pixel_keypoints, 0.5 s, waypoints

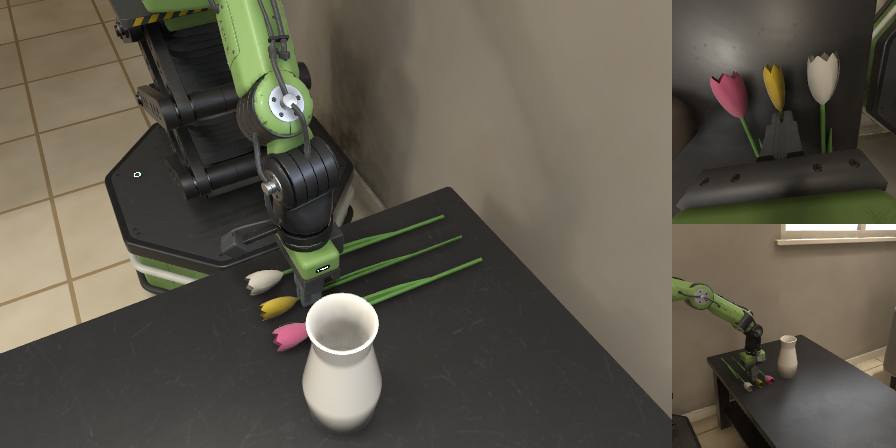R -37 95 776, 0 68 73, -45 -65 61, 3. Camera 1079, -1 -69 -73

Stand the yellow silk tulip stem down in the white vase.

R466473429471581434465566432
